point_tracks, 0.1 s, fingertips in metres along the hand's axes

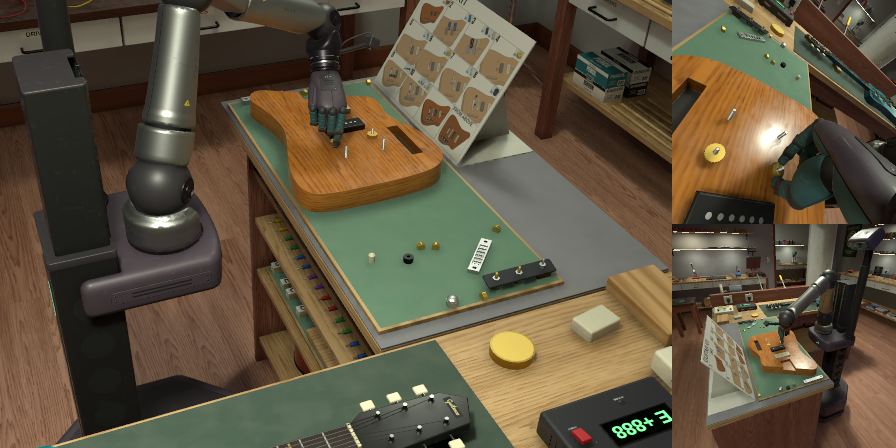R -3 -178 1802, -2 83 56, 13 56 -82, 6, tips 13 32 124, 15 61 125, 7 45 63, -11 43 56, -22 42 51. Base. Camera 1831, 2 -81 -58
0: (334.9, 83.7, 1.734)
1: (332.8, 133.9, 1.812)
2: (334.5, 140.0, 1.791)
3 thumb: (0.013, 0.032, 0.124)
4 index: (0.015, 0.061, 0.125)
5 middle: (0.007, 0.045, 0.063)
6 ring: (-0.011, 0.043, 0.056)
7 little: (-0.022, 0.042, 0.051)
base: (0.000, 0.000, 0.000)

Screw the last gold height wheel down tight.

0: (335.9, 84.2, 1.734)
1: (333.5, 134.9, 1.810)
2: (335.7, 139.5, 1.794)
3 thumb: (0.018, 0.039, 0.122)
4 index: (0.017, 0.053, 0.123)
7 little: (-0.021, 0.042, 0.051)
